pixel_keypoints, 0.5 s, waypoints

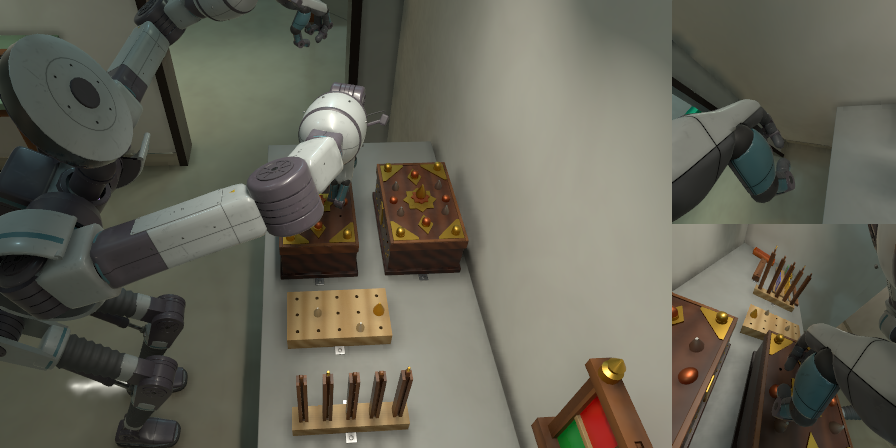R 16 -69 1363, -2 67 74, -24 72 -65, 14, tips 24 34 133, 26 83 136, 9 54 92. L -69 -513 1472, -3 67 74, -72 50 -48, 10, tips 24 -37 133, 26 -79 135, 9 -54 93. Base. Camera 1130, 2 -67 -74

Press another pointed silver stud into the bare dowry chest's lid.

R513448435511494439513506441t500505499i500493498m500500499 L475169499470234498480227501t500501500i500500500m500500500 B500500500
